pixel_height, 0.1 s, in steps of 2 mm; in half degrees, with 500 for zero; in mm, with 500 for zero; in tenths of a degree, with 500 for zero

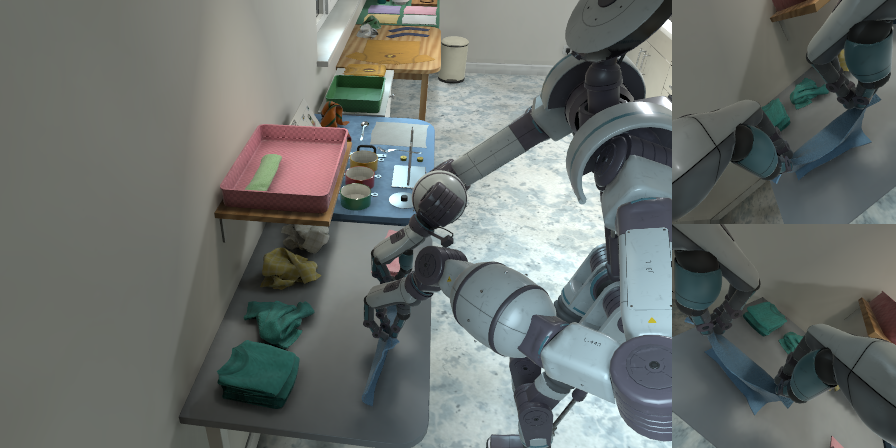R 132 940 1123, 4 100 0, -100 4 -3, 0, tips 20 47 154, 30 59 153, 6 61 155. L 110 942 965, 4 100 -1, 95 -4 -31, 0, tips 21 -46 154, 30 -63 155, 6 -63 154. Base. Camera 1892, -1 56 83, 100 1 0

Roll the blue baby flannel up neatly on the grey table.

R391282487500500499501t502512496i500498499m500497499 L387327486500500500500t501488496i499508497m500502499 B500500500
